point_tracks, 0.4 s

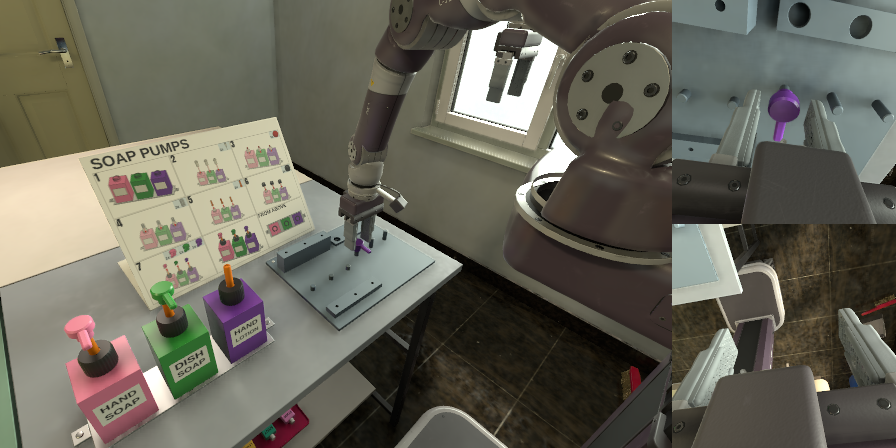R 373 -289 749, -4 83 56, 73 -35 58, 94. L 52 37 801, -5 83 55, 75 -34 57, 42. Base. Camera 519, 5 -83 -55
0: (523.3, 29.5, 0.682)
1: (492.3, 95.4, 0.715)
2: (515.1, 88.8, 0.782)
10: (361.8, 193.7, 0.735)
11: (366.3, 233.9, 0.819)
12: (347.6, 243.4, 0.784)
base: (0.000, 0.000, 0.000)

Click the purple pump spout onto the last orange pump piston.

0: (523.3, 29.5, 0.682)
1: (492.3, 95.5, 0.716)
2: (515.1, 88.8, 0.782)
10: (361.8, 196.1, 0.739)
11: (366.3, 235.8, 0.823)
12: (347.6, 245.4, 0.787)
